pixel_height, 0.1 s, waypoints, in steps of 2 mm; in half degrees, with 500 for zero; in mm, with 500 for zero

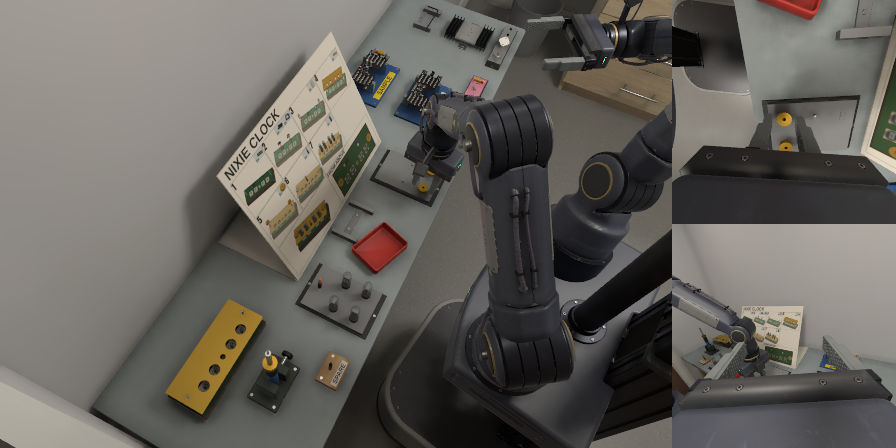R 433 649 814, -100 7 -6, -6 5 100, 110. L 247 918 667, 0 100 -1, -81 0 58, 33. Camera 1759, 5 86 52, 100 -5 0

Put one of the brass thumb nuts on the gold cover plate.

R539043555500500500500 L423185415500500500500
